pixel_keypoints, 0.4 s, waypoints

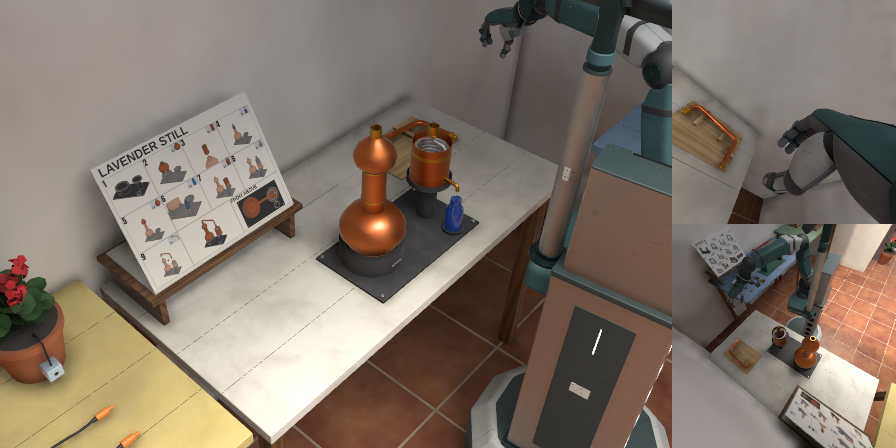R 408 -454 1874, 2 60 80, -59 -63 50, 43, tips 15 18 124, 21 76 125, 4 76 125. Base. Camera 1264, 0 -75 -66

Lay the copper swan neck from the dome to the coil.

R618228568620292563602271563t500500500i500501500m500500500 B500500500
